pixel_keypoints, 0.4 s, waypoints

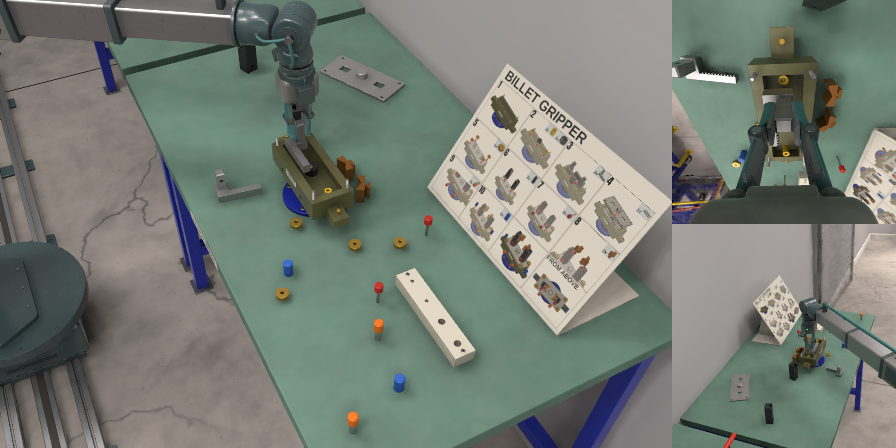R -74 -190 1400, -1 68 73, 89 -32 31, 18. Base. Camera 1027, 0 -69 -73

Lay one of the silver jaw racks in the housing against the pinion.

R460284502456361502469356500 B500500500
